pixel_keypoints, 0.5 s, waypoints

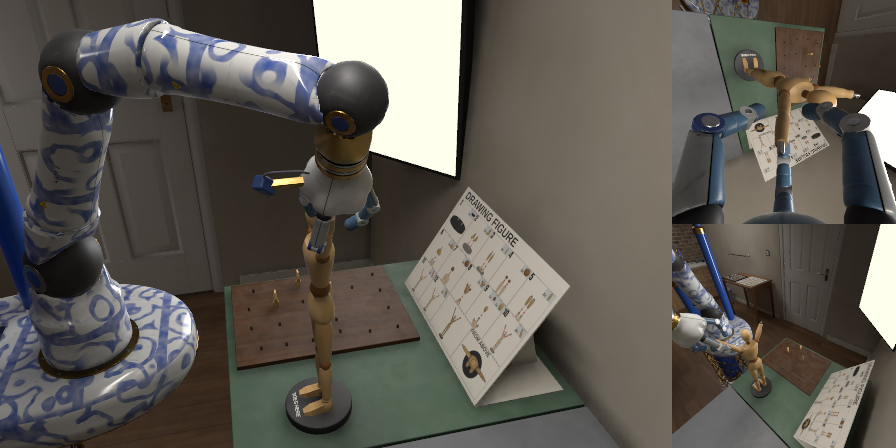R -11 2 750, -11 50 86, 32 -80 51, 48, tips 0 -32 146, 28 16 146, -28 16 146. Base. Camera 828, -2 -87 -49

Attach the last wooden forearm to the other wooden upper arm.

R503401456484514460501451465t500498500i502501500m498501500 B500500500
